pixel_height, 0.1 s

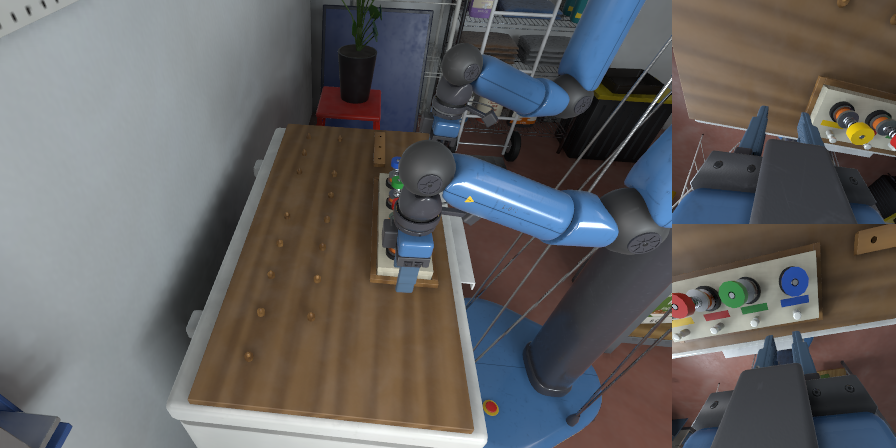R 231 512 754, -7 100 0, 9 1 100, 25. L 131 531 439, 0 100 0, 5 0 100, 44. Base. Camera 654, 2 69 73, 100 -2 0

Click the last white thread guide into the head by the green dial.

R437147149501500508535 L403272123500500500500
